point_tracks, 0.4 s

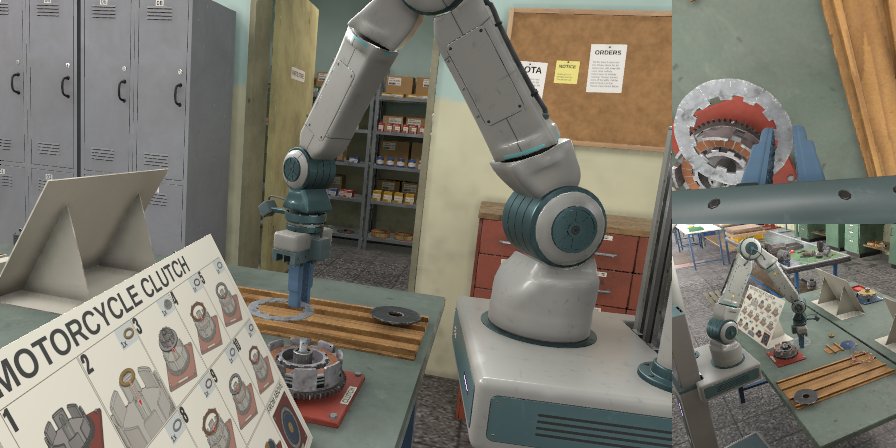R -63 128 989, -9 98 18, 52 -11 85, 17. Base. Camera 415, 8 -98 -17
0: (303.5, 229.2, 0.967)
1: (292.0, 299.7, 0.973)
2: (304.3, 295.0, 1.005)
base: (0.000, 0.000, 0.000)

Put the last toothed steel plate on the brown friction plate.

0: (319.6, 242.6, 0.907)
1: (311.8, 316.8, 0.919)
2: (316.0, 313.1, 0.938)
